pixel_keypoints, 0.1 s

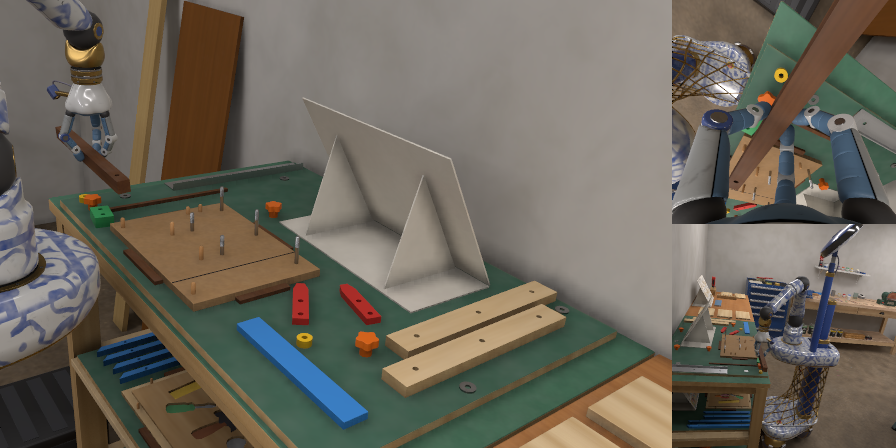R -506 -148 1431, -7 91 41, 79 -20 58, 21, tips 0 -25 146, 11 11 143, -11 11 143. Base. Camera 593, 8 -92 -39

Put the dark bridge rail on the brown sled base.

R253308499252394503264391497t500514494i495493497m505493497 B500459500
